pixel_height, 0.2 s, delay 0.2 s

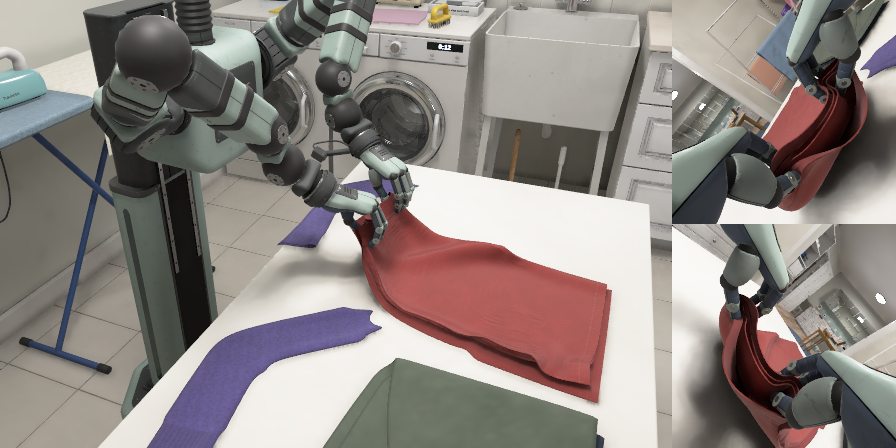R 51 562 909, 25 97 0, 97 -25 -1, 0, tips 14 41 100, 23 49 105, 3 49 104, -11 45 102. L 103 560 1013, 20 96 -18, -69 26 68, 1, tips 14 -37 102, 13 -51 105, 4 -50 105, -11 -46 102. Base. Camera 640, 0 51 86, 100 1 0

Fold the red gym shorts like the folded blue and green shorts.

R383223112499500508500t502519488i494483492m501492496r500500500 L407193114505500506499t503478488i504519492m500509496r500500500 B500500500
